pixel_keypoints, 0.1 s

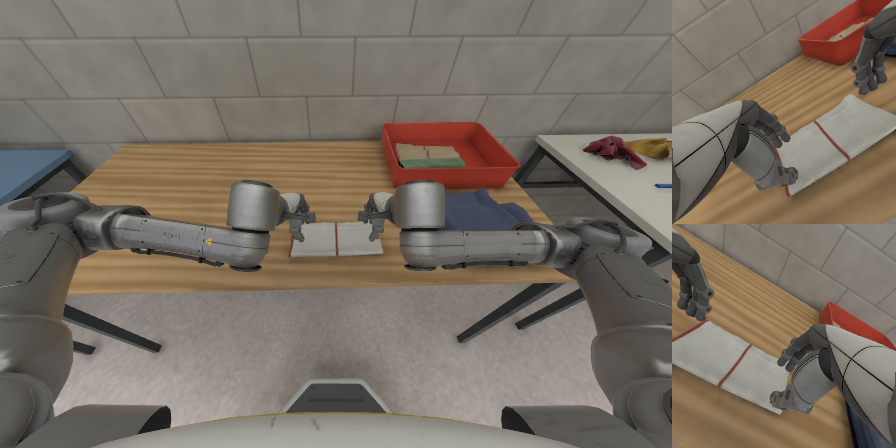R 92 10 595, -14 62 77, -2 -78 62, 41, tips 14 22 134, 25 79 136, 7 79 135, -12 80 131. L -87 12 594, 14 62 77, -4 78 -62, 41, tips 14 -22 134, 25 -80 135, 6 -79 135, -11 -80 131. Base. Head 0 49. Camera 567, 0 -66 -75

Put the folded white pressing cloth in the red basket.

R545468535534528526531498533t500500500i500500500m500500500r500500500 L454470531465530523468500529t500501500i500500500m500500500r500500500 B500500500
